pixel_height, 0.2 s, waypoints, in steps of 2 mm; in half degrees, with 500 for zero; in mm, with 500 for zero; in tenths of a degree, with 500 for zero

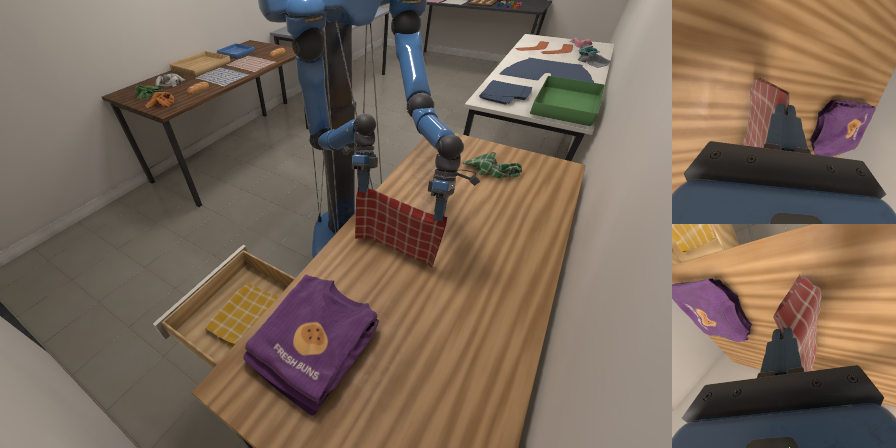R 73 762 994, -3 89 -46, 53 41 74, 2. L 310 762 835, -9 90 -42, -52 -41 -75, 2. Base. Camera 1798, -3 68 73, 100 4 0

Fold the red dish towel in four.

R365189509503501504498 L439216510501501502498 B500500500
